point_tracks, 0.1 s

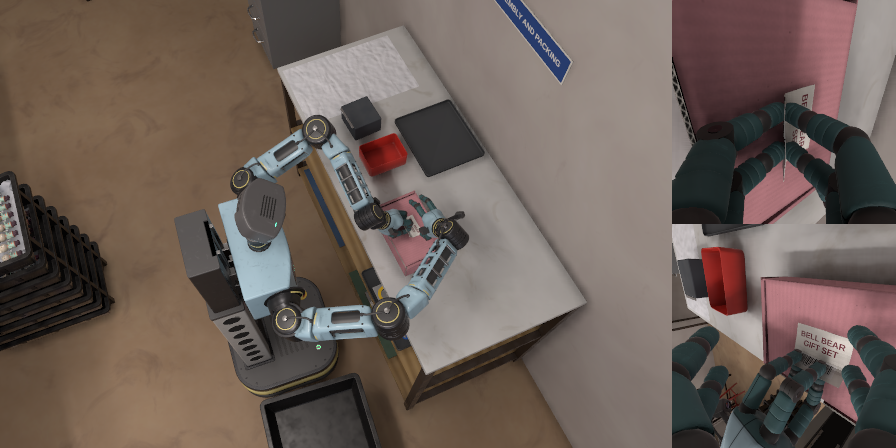R 277 -25 1765, -25 -26 93, 35 88 34, 99, tips 19 -58 131, 19 58 131, -19 59 131, -19 -57 131. L 225 5 1823, 58 12 81, 71 -57 -42, 0, tips 18 6 131, 19 -5 131, -19 -4 130, -19 6 130. Base. Camera 2519, -3 -45 -89
0: (437.4, 224.9, 1.653)
1: (415.9, 198.5, 1.745)
2: (426.8, 231.4, 1.785)
3: (0.019, -0.058, 0.131)
4: (0.019, 0.058, 0.131)
5: (-0.019, 0.059, 0.131)
6: (-0.019, -0.057, 0.131)
10: (384.6, 220.0, 1.727)
11: (405.3, 222.9, 1.819)
12: (400.7, 226.4, 1.828)
13: (0.018, 0.006, 0.131)
14: (0.019, -0.005, 0.131)
15: (-0.019, -0.004, 0.130)
16: (-0.019, 0.006, 0.130)
base: (0.000, 0.000, 0.000)

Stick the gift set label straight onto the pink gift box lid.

0: (429.4, 224.0, 1.675)
1: (408.1, 198.0, 1.767)
2: (420.1, 230.0, 1.808)
3: (0.019, -0.058, 0.132)
5: (-0.019, 0.058, 0.131)
6: (-0.019, -0.058, 0.131)
10: (387.7, 218.1, 1.725)
11: (405.6, 223.2, 1.823)
12: (400.7, 226.6, 1.830)
13: (0.018, -0.008, 0.123)
14: (0.019, 0.016, 0.118)
15: (-0.019, 0.018, 0.116)
16: (-0.019, -0.014, 0.118)
